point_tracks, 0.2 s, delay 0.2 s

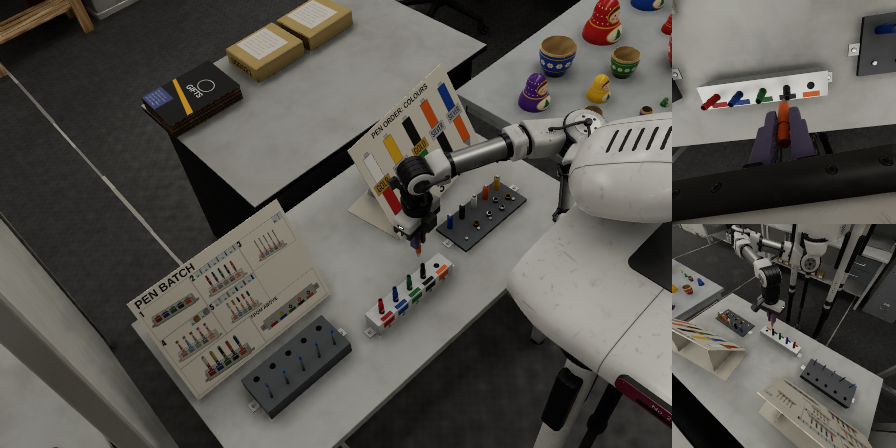R 193 40 1462, 12 63 77, 68 -62 39, 13. Base. Camera 1362, -13 -63 -77
0: (415.7, 206.8, 1.369)
1: (412.5, 244.2, 1.455)
2: (421.3, 235.4, 1.468)
base: (0.000, 0.000, 0.000)

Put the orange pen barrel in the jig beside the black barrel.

0: (434.4, 211.8, 1.422)
1: (432.2, 245.9, 1.510)
2: (437.3, 240.7, 1.518)
